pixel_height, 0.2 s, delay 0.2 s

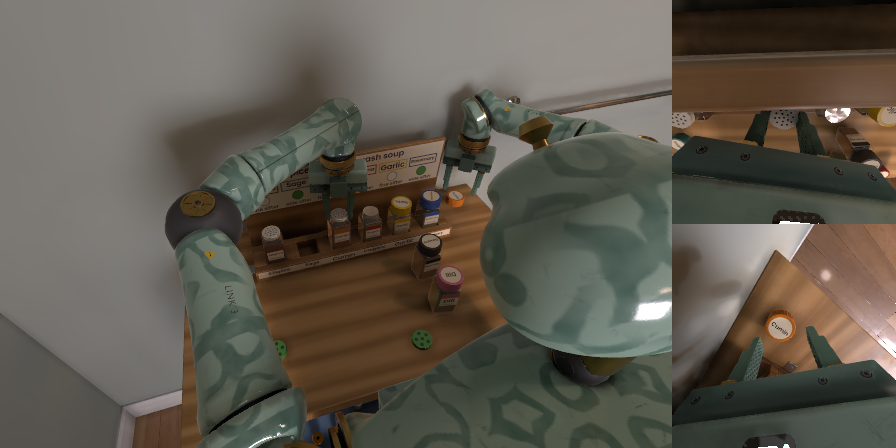R 311 554 708, 0 100 -1, 92 0 -40, 61. L -5 492 547, 0 100 0, 100 0 3, 36. Base. Camera 609, -2 69 72, 100 2 0

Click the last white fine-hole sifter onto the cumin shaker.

R459186055 L338215110500500500488 B500500500
